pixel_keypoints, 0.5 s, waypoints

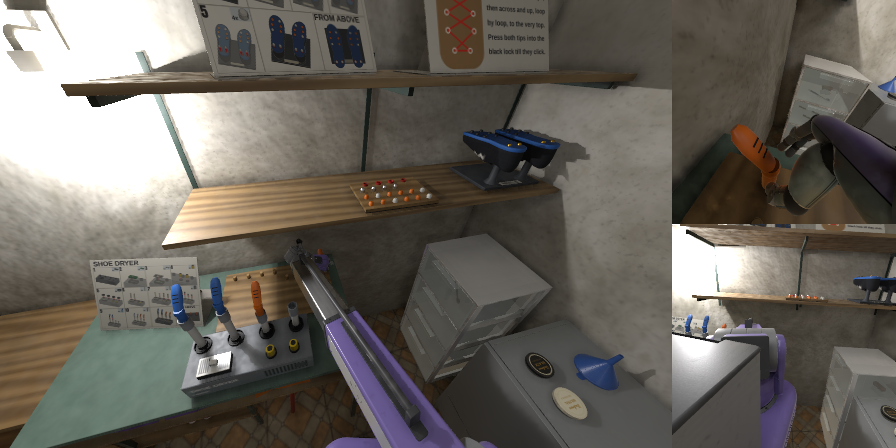R -72 205 1126, -4 47 88, 99 -7 8, 45, tips 15 17 122, 24 78 123, 7 77 123, -9 31 78, -18 32 70. Base. Camera 922, 0 -80 -60

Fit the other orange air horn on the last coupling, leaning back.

R485550518480562517489561516t500506500i500492500m500495500r500500500l500500500 B500500500
